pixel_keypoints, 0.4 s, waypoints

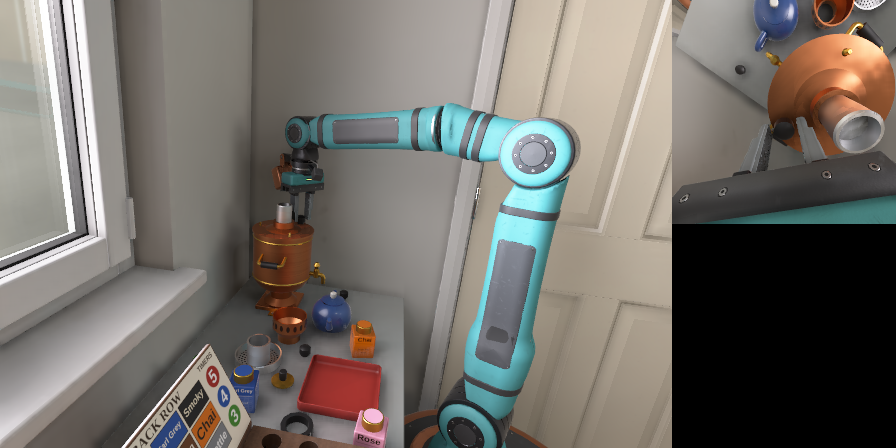R -96 -22 1090, -8 95 30, -75 14 -65, 34. Camera 558, 8 -95 -30

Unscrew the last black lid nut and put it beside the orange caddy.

R467423500467487491461488510
